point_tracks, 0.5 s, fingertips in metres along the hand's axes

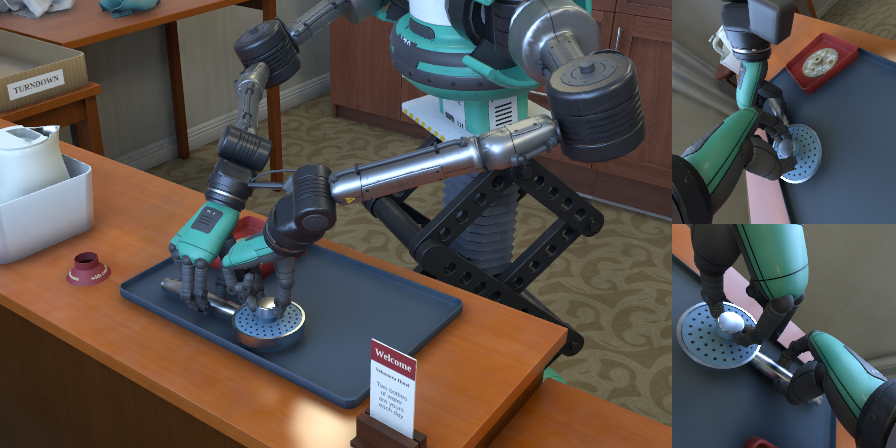R -178 108 1193, -2 89 46, -54 38 -75, 19, tips 14 29 124, 21 64 125, 10 63 124, -11 42 56, -22 42 51. L -94 108 1125, 2 89 46, 77 28 -57, 23, tips 15 -27 124, 24 -66 126, 7 -65 125, -10 -40 63, -21 -40 57. Base. Camera 680, -1 -88 -47
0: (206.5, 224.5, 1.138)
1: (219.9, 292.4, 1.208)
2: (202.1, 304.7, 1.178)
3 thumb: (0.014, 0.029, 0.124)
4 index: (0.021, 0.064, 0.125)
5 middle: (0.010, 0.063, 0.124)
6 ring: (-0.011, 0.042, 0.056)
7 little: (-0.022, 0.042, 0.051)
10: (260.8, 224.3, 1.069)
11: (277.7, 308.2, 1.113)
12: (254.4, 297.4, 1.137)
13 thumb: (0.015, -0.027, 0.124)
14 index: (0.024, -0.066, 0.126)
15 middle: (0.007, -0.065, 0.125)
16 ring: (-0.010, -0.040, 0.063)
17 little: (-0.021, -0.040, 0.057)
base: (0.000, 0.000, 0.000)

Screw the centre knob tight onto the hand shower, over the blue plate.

0: (206.1, 232.0, 1.144)
1: (216.5, 300.8, 1.210)
2: (205.5, 308.6, 1.192)
3 thumb: (0.022, 0.075, 0.097)
4 index: (0.020, 0.039, 0.115)
5 middle: (0.004, 0.041, 0.113)
6 ring: (-0.011, 0.043, 0.056)
7 little: (-0.022, 0.042, 0.050)
10: (260.2, 224.3, 1.070)
11: (262.4, 308.1, 1.114)
12: (267.5, 296.7, 1.139)
13 thumb: (0.016, -0.037, 0.121)
14 index: (0.022, -0.059, 0.124)
15 middle: (0.006, -0.059, 0.123)
16 ring: (-0.010, -0.040, 0.059)
17 little: (-0.021, -0.041, 0.054)
